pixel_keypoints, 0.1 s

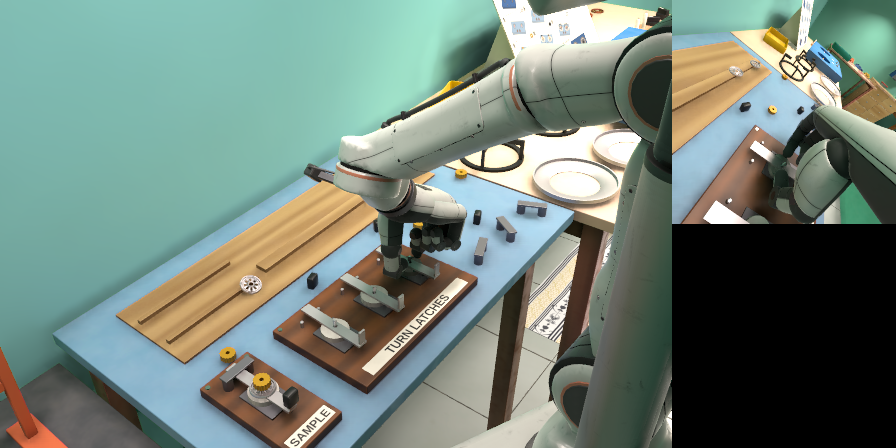R 123 66 1132, 5 82 57, 63 -47 62, 11, tips 24 43 155, 25 90 157, 9 61 99, -14 60 85, -31 57 78. Base. Camera 736, -4 -82 -57

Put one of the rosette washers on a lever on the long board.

R575468500569565502579553499t500501500i500500500m500499504r500497506l501499506
